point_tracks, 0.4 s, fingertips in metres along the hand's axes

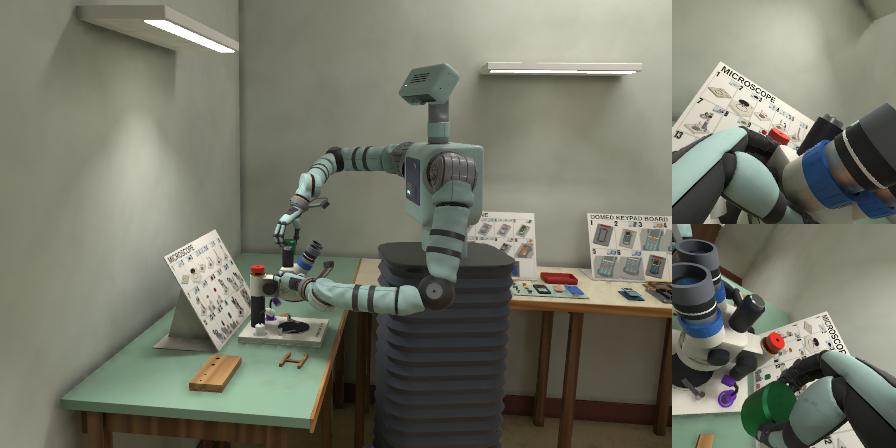R -151 60 1806, -2 98 18, -74 10 -67, 38, tips 12 14 104, 21 65 105, 5 65 105. L -125 152 1658, -1 -4 100, 99 14 2, 72, tips 12 4 105, 20 -82 106, 5 -79 107. Base. Camera 631, 2 -98 -17
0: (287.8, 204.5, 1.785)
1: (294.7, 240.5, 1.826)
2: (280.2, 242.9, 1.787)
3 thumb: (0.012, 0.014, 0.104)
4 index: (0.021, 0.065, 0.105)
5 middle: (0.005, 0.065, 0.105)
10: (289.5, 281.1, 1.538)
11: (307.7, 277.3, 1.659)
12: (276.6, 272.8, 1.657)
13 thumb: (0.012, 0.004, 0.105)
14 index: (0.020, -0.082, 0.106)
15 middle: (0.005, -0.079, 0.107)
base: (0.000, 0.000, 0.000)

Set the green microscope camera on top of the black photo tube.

0: (287.4, 186.6, 1.691)
1: (292.0, 225.1, 1.729)
2: (282.2, 227.0, 1.695)
3 thumb: (0.015, 0.041, 0.097)
4 index: (0.019, 0.050, 0.102)
5 middle: (0.005, 0.051, 0.101)
10: (289.5, 281.0, 1.538)
11: (305.2, 276.9, 1.659)
12: (279.2, 273.1, 1.657)
13 thumb: (0.011, -0.025, 0.106)
14 index: (0.020, -0.069, 0.108)
15 middle: (0.005, -0.059, 0.105)
